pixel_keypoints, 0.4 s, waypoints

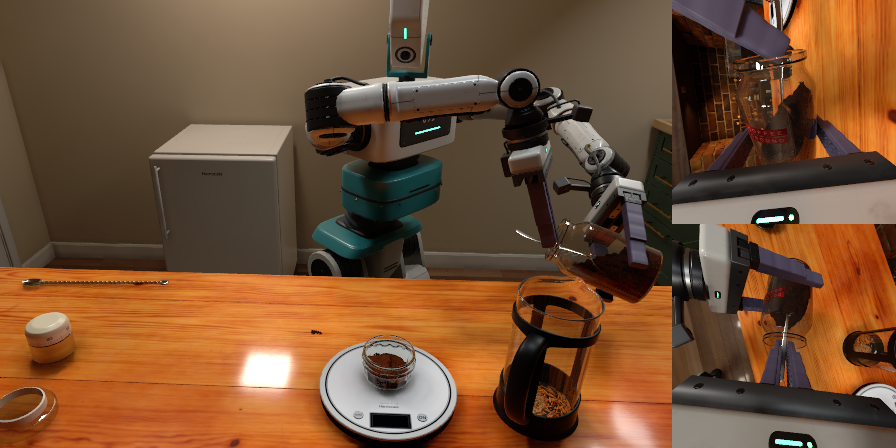R 364 24 835, 31 92 25, -45 37 -81, 10. L 458 87 789, -25 76 -60, -5 61 79, 95. Camera 524, 0 -91 -42

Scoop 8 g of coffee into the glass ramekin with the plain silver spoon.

R661422533691510511690516521 L774494500765601495798551506
